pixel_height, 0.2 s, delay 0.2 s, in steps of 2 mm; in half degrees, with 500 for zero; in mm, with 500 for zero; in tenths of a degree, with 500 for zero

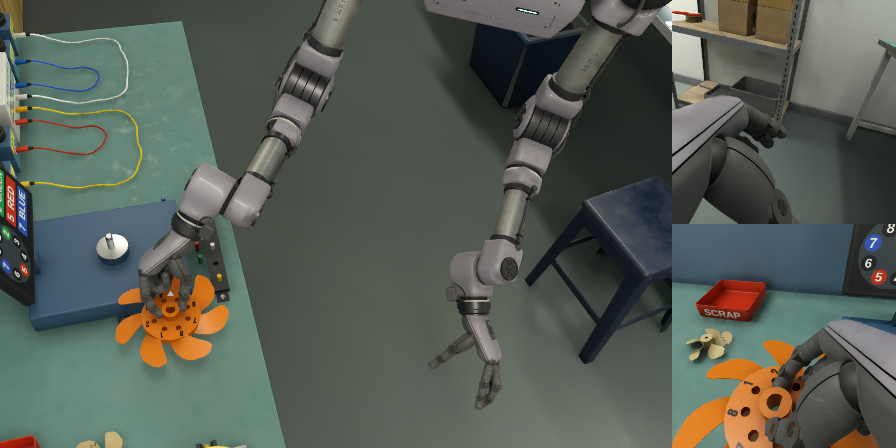R -204 1062 633, 19 82 -54, -97 10 -21, 12, tips 13 27 124, 22 65 125, 5 45 63, -12 42 56, -28 39 51. L 340 1227 590, -47 71 -53, -72 4 69, 96, tips 15 12 123, 26 -105 124, 5 -106 125, -16 -106 122, -40 -102 103. Base. Camera 1978, 7 78 62, 100 -8 0

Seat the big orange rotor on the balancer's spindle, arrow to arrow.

R156285467500536500488t507531488i497470486m500500500r500500500l500500500 L456382375 B500500500
